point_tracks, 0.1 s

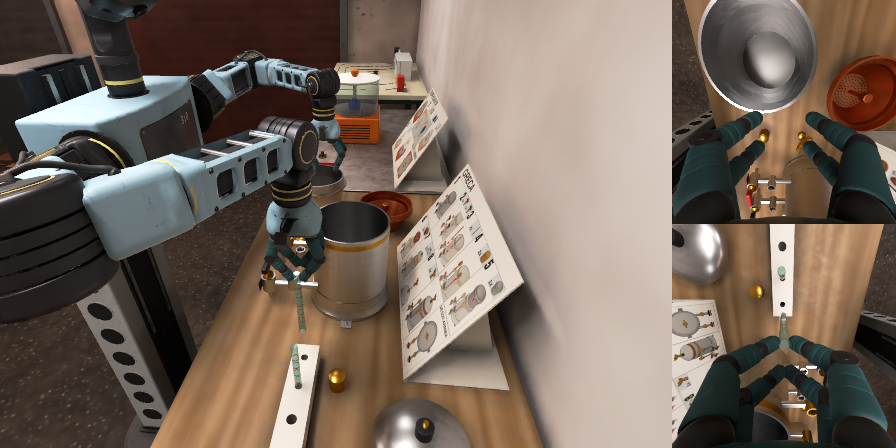R -63 73 628, 2 83 55, -99 -4 9, 7, tips 19 -11 130, 19 12 130, -19 6 130, -19 -5 130. L -29 -170 1052, 2 84 54, 99 4 -10, 44, tips 19 30 131, 19 -30 131, -19 -30 131, -19 30 131. Base. Camera 634, -2 -84 -55
0: (292.4, 205.4, 0.562)
1: (305.8, 266.5, 0.627)
2: (290.4, 265.7, 0.629)
3: (0.019, -0.011, 0.130)
4: (0.019, 0.012, 0.130)
5: (-0.019, 0.006, 0.130)
6: (-0.019, -0.005, 0.130)
10: (323.2, 121.9, 0.987)
11: (335.8, 163.8, 1.049)
12: (313.6, 163.2, 1.055)
13: (0.019, 0.030, 0.131)
14: (0.019, -0.030, 0.131)
15: (-0.019, -0.030, 0.131)
16: (-0.019, 0.030, 0.131)
base: (0.000, 0.000, 0.000)

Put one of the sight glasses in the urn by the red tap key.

0: (290.1, 163.3, 0.571)
1: (301.4, 228.1, 0.635)
2: (290.0, 227.6, 0.637)
3: (0.019, -0.003, 0.127)
4: (0.019, -0.003, 0.124)
5: (-0.019, -0.007, 0.123)
6: (-0.019, 0.011, 0.123)
10: (323.3, 121.9, 0.988)
11: (335.9, 163.8, 1.050)
12: (313.7, 163.2, 1.056)
13: (0.019, 0.030, 0.132)
